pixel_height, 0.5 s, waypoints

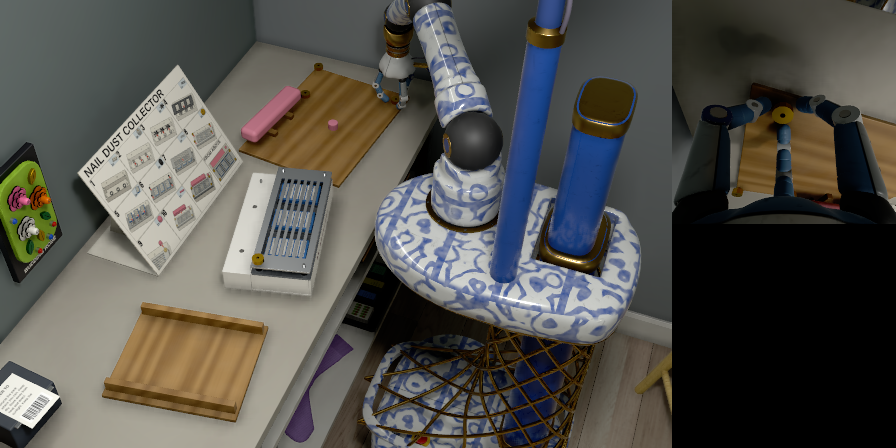R 140 1436 1895, 1 100 2, -67 2 -75, 34, tips 0 -25 146, 21 12 147, -22 12 146. Base. Camera 1462, -1 71 71, 100 1 0

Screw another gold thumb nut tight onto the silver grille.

R395098026500500500471t500516496i480489492m519489493 B500500500
